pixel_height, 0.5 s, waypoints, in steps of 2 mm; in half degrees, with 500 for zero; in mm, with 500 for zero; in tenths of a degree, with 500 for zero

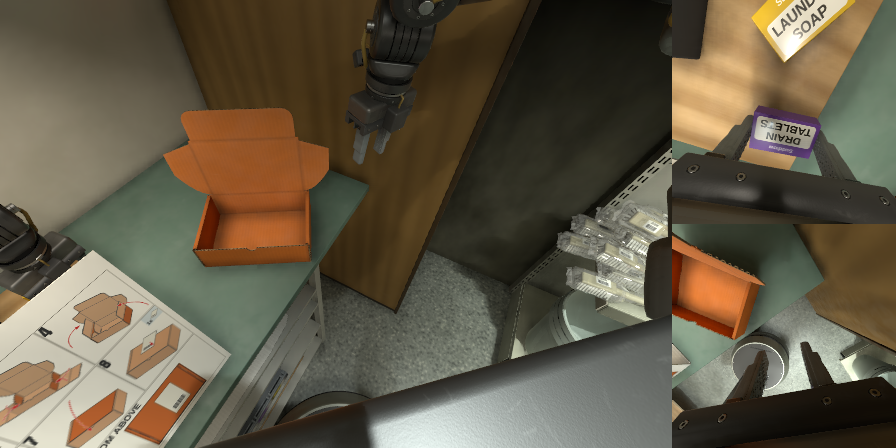R 64 360 447, -11 99 5, 78 6 63, 43. L -526 559 259, 0 100 0, 35 0 94, 74. Base. Camera 1388, 0 80 60, 100 0 0

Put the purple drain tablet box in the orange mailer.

R369150514500500500500 L104237452500483500490
